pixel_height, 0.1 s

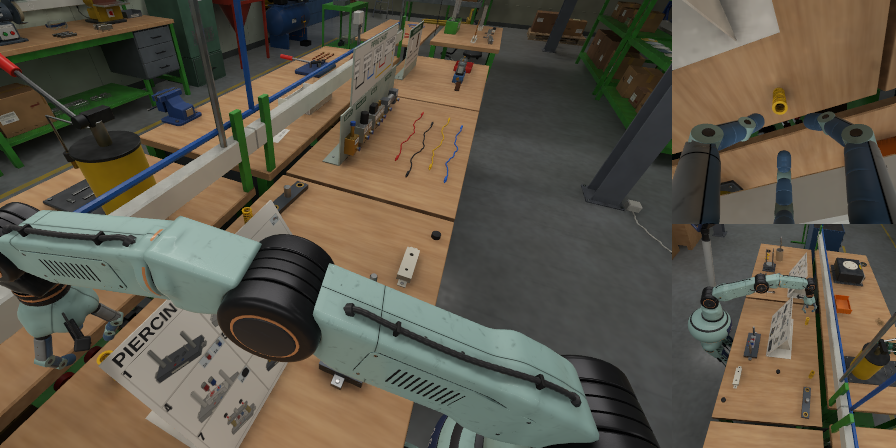R -422 534 284, -15 99 4, -94 -13 -33, 52, tips 0 -34 147, 30 17 147, -29 17 147. Base. Camera 704, 2 66 75, 100 -4 0

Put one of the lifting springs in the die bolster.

R093344128501504504500t500501500i499501499m500500500
